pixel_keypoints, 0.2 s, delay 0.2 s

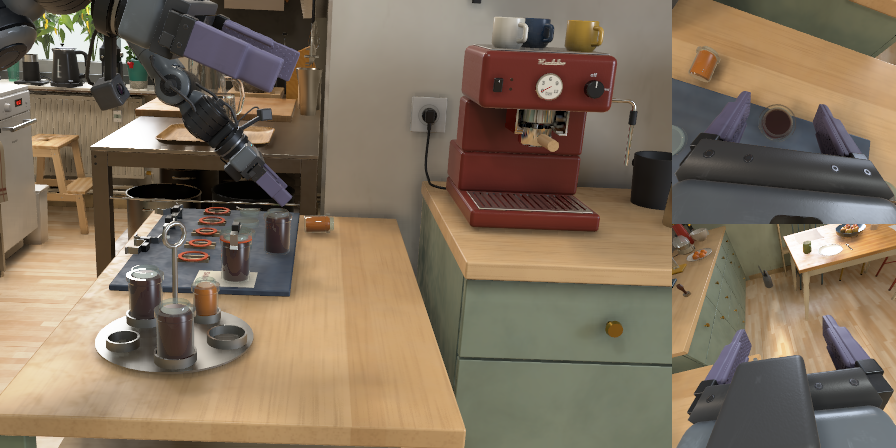R -54 -137 657, 91 41 3, -8 27 -96, 94. L -111 -64 1519, 67 67 32, 17 29 -94, 80. Base. Camera 1302, 4 -96 -28

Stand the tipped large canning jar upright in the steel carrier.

R311178500 L414374506443461500445444501 B500500500
